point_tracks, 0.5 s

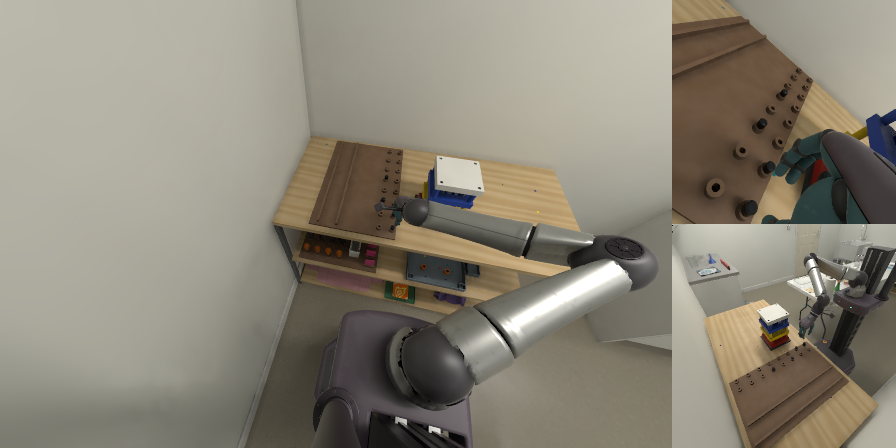R 230 -26 845, 1 51 86, 17 -85 50, 39, tips 15 20 124, 23 74 125, 6 74 125, -10 41 66, -22 40 59. Base. Camera 799, 0 -55 -83
0: (404.0, 196.8, 0.742)
1: (395.6, 222.9, 0.830)
2: (396.1, 209.7, 0.860)
3: (0.015, 0.020, 0.124)
4: (0.023, 0.074, 0.125)
5: (0.006, 0.074, 0.125)
6: (-0.010, 0.041, 0.066)
7: (-0.022, 0.040, 0.059)
base: (0.000, 0.000, 0.000)

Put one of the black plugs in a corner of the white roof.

0: (400.5, 205.6, 0.783)
1: (392.8, 227.9, 0.875)
2: (393.4, 218.0, 0.898)
3: (0.015, 0.027, 0.124)
4: (0.023, 0.067, 0.125)
5: (0.006, 0.067, 0.125)
6: (-0.010, 0.041, 0.065)
